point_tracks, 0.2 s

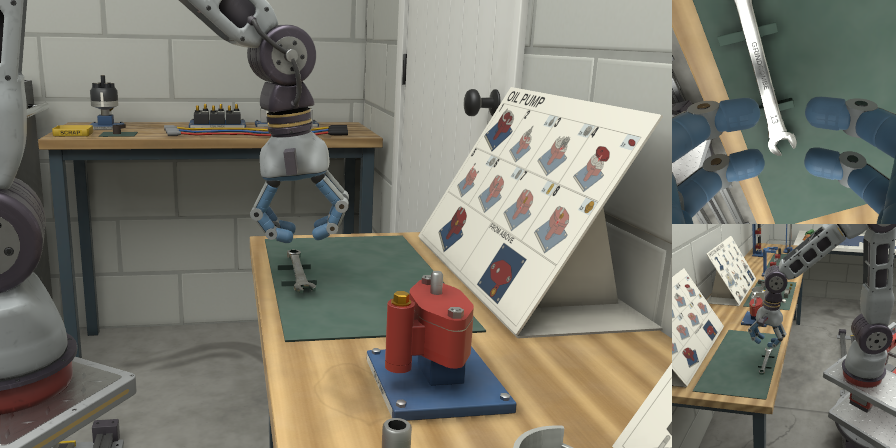R -44 19 975, 11 95 30, 99 -9 -7, 26, tips 19 -21 131, 18 21 131, -18 21 130, -18 -21 130. Camera 343, 2 -96 -26
0: (293.0, 152.8, 0.939)
1: (287.8, 237.9, 0.977)
2: (320.1, 234.9, 0.973)
3: (0.019, -0.021, 0.131)
4: (0.018, 0.021, 0.131)
5: (-0.018, 0.021, 0.130)
6: (-0.018, -0.021, 0.130)

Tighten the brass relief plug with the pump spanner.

0: (294.8, 154.0, 0.983)
1: (281.1, 235.9, 1.013)
2: (312.4, 234.5, 1.019)
3: (0.019, -0.021, 0.130)
4: (0.018, 0.021, 0.130)
